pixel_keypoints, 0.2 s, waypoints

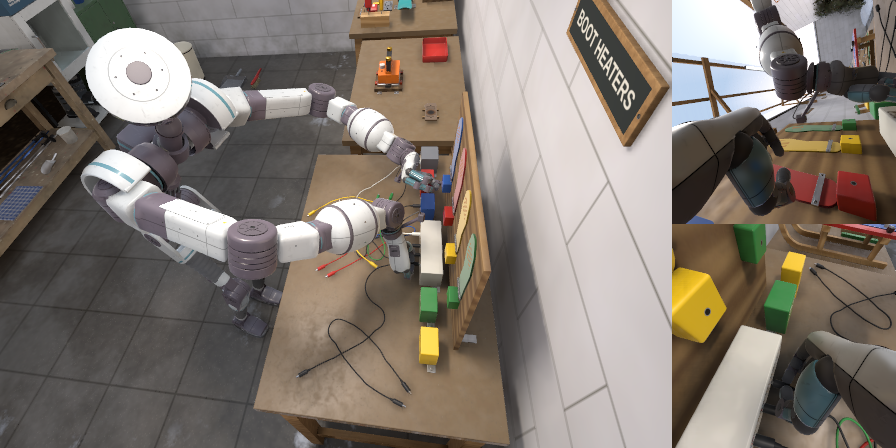R 263 137 1265, 49 27 83, -16 96 -22, 0, tips 24 46 133, 27 71 136, 9 56 80. L 320 -111 1160, 72 53 -45, 60 -17 78, 11, tips 24 -36 133, 26 -80 136, 9 -54 93. Base. Camera 1127, -11 -62 -78

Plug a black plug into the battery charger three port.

R565548498578554498577562498t505526484i506474482m500500499 L569420500602446503597448497t500500500i500500500m500500500 B500500500
